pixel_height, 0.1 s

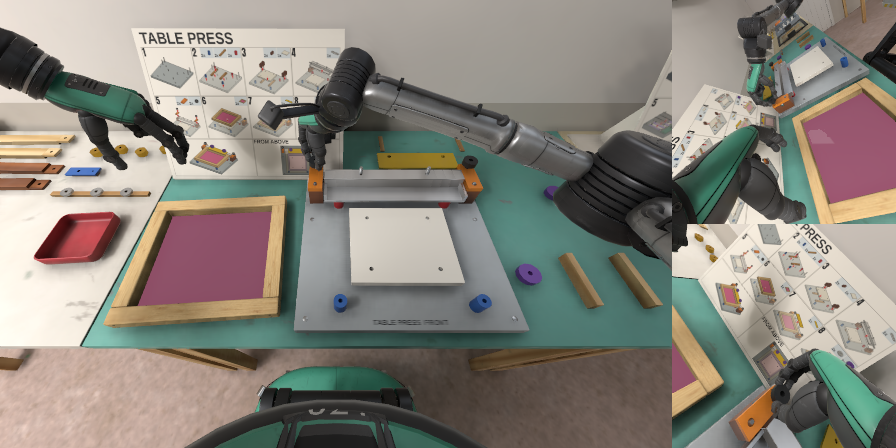R -44 348 410, -1 100 0, -42 -1 91, 20, tips 15 30 124, 24 64 125, 7 66 125, -10 43 56, -22 42 51. L -321 285 338, -1 100 -1, -97 -1 -26, 82, tips 14 2 124, 24 -95 125, 7 -95 125, -10 -40 66, -21 -39 59. Base. Head 0 46. Camera 441, 0 82 57, 100 0 0

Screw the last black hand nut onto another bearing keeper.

R314159093500557500485t501519494i497489497m499487495r500500500l501499500 L150158156500500500501t500500500i500500500m500500500r500500500l500500500 B500500500
